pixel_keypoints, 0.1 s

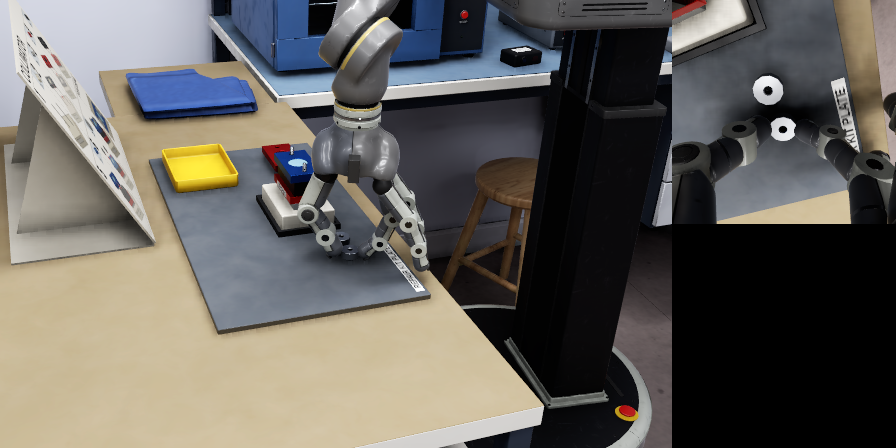R 20 26 1204, -3 88 47, 100 6 -3, 20, tips 0 -24 175, 30 95 176, 0 19 178, -30 95 176. Camera 1458, 3 -88 -47

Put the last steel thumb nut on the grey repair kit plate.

R518407500498526500530528500t500498500i500500500m500502500r500500500
